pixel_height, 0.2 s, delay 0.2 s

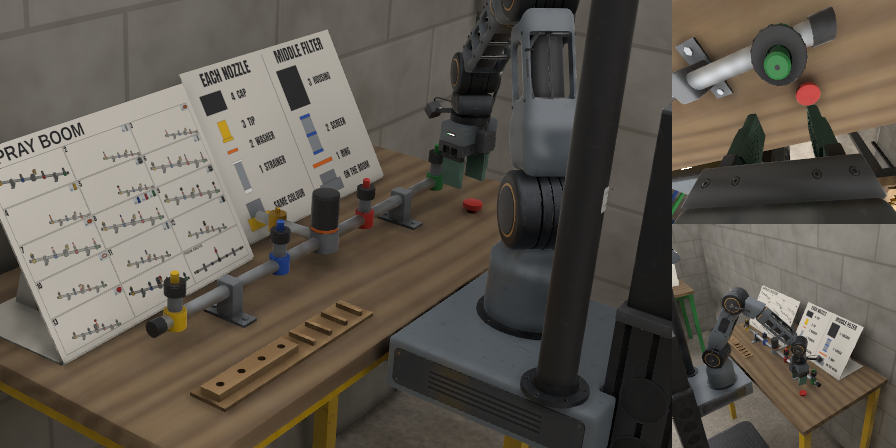R 266 718 1851, 0 100 -1, 71 1 71, 54. Base. Camera 798, 2 41 91, 100 -5 0

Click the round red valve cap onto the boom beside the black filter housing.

R472189045501482499500
